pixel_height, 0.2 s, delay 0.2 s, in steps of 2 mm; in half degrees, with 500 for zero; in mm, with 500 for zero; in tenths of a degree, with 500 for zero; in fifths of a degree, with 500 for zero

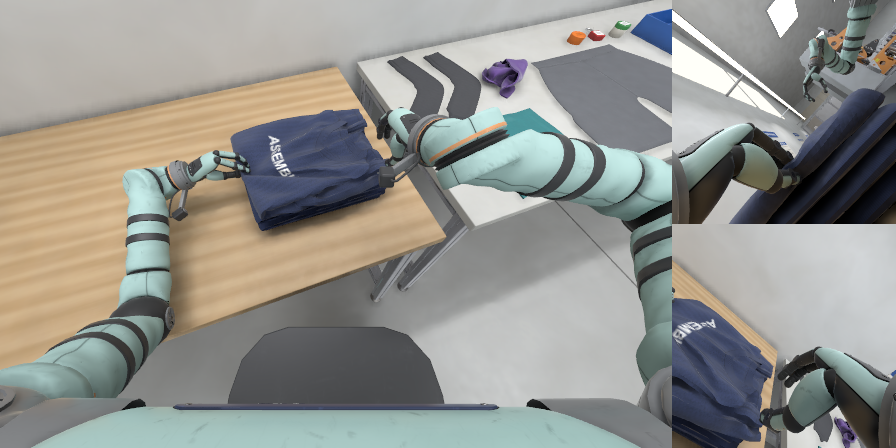R 91 327 337, -12 94 31, -17 -33 93, 40, tips 13 13 104, 18 66 105, 3 66 105. L -215 446 389, 78 55 30, -52 83 -20, 2, tips 13 -29 105, 19 -43 106, 4 -44 106. Base. Head 0 53. Camera 1329, 0 88 48, 100 0 0

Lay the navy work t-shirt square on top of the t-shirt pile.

R385147501500500500499t500499500i500500500m500500500 L243169441500500500530t500512499i498482499m500483499
